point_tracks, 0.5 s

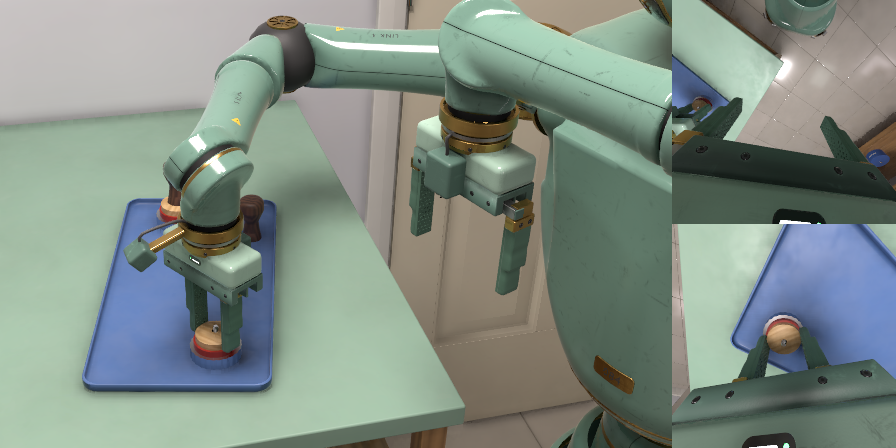R -138 120 1184, -3 85 53, -74 -38 56, 43. L 121 25 995, -3 85 53, 60 44 -67, 110. Base. Camera 775, 3 -85 -53
0: (210.4, 240.1, 1.120)
1: (232.5, 340.6, 1.167)
2: (195.3, 316.7, 1.202)
10: (474.8, 137.1, 0.931)
11: (510.2, 281.4, 0.952)
12: (417.5, 218.8, 1.039)
base: (0.000, 0.000, 0.000)

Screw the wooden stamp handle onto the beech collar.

0: (211.2, 237.9, 1.120)
1: (237.8, 341.5, 1.162)
2: (191.6, 311.9, 1.205)
10: (474.9, 137.0, 0.931)
11: (510.2, 281.3, 0.952)
12: (417.5, 218.7, 1.039)
